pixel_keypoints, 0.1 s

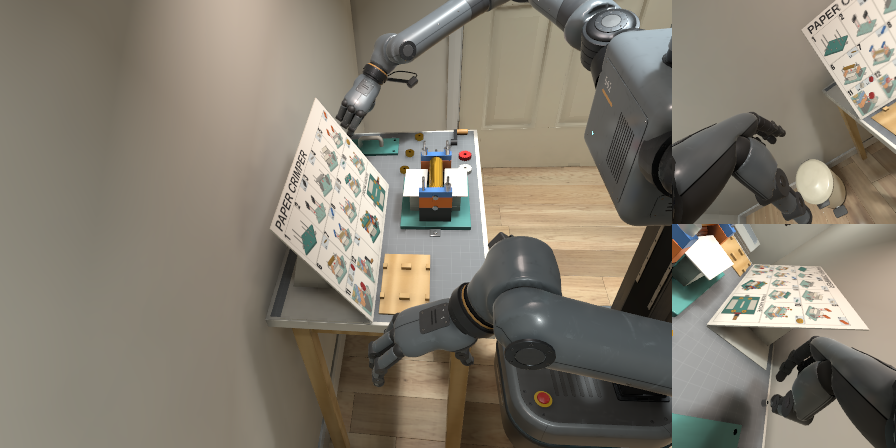R 38 -246 1252, -33 62 71, -46 55 -70, 9, tips 17 28 122, 25 63 124, 6 43 75, -13 40 67. L 121 186 669, 14 71 69, 99 -4 -16, 96, tips 17 13 122, 29 -106 123, 6 -107 125, -18 -107 121. Base. Camera 1609, -14 -71 -69

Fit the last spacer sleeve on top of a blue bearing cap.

R515321523501372520497376524t500506499i499495499m500500500r500500499 L584623500627699500544698500 B500500500
